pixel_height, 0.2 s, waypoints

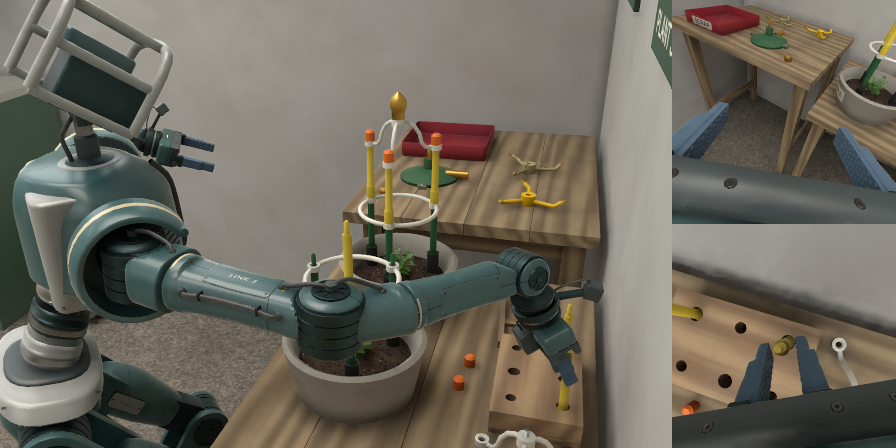R 334 657 839, 41 91 8, 19 -1 -98, 25. L -328 511 1515, 92 35 18, 16 9 -98, 110. Base. Camera 776, -2 42 91, 100 4 0

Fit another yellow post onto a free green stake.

R566380097500500500500 B500500500
